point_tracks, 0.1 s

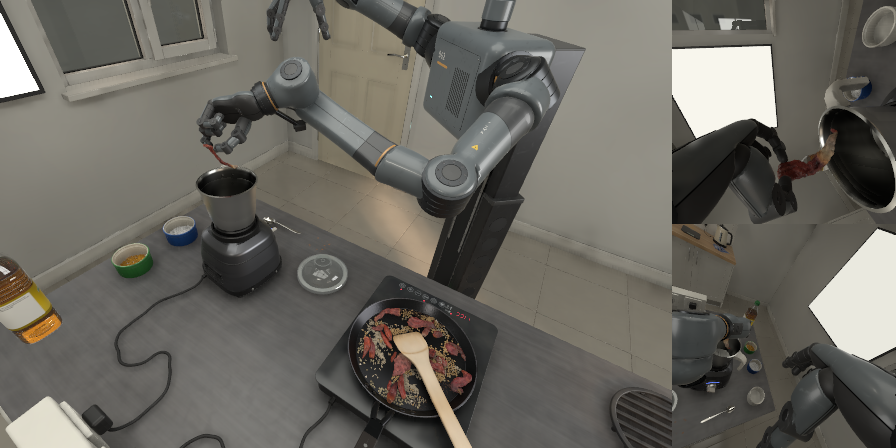R -81 -433 757, -4 77 63, -98 10 -19, 96, tips 17 -13 122, 29 106 124, 6 107 125, -18 107 121. L -256 -153 673, -51 84 -18, 82 42 -39, 9, tips 17 -28 108, 25 -62 109, 6 -45 65, -13 -42 58. Camera 1537, 4 -77 -63
0: (297.9, -34.0, 0.681)
1: (324.5, 32.7, 0.768)
2: (273.5, 32.4, 0.746)
3: (0.017, -0.013, 0.122)
4: (0.029, 0.106, 0.124)
5: (0.006, 0.107, 0.125)
6: (-0.018, 0.107, 0.121)
10: (241.6, 101.6, 0.695)
11: (213.0, 149.8, 0.668)
12: (203.4, 145.1, 0.679)
13: (0.017, -0.028, 0.108)
14: (0.025, -0.062, 0.109)
15: (0.006, -0.045, 0.065)
16: (-0.013, -0.042, 0.058)

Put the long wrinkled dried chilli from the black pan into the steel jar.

0: (298.0, -34.1, 0.681)
1: (324.5, 32.7, 0.768)
2: (273.6, 32.3, 0.746)
10: (243.0, 110.8, 0.704)
11: (213.3, 158.0, 0.678)
12: (206.8, 154.7, 0.686)
13: (0.018, -0.032, 0.106)
14: (0.025, -0.059, 0.107)
